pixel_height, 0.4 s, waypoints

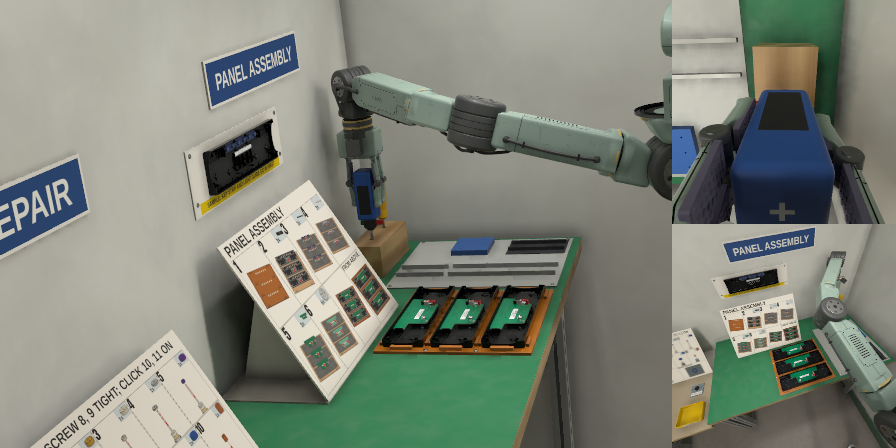R -2 533 2123, 0 100 0, -94 0 35, 41. Base. Camera 694, -3 27 96, 99 13 0

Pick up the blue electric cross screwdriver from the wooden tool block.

R363167226500500500490 B500500500
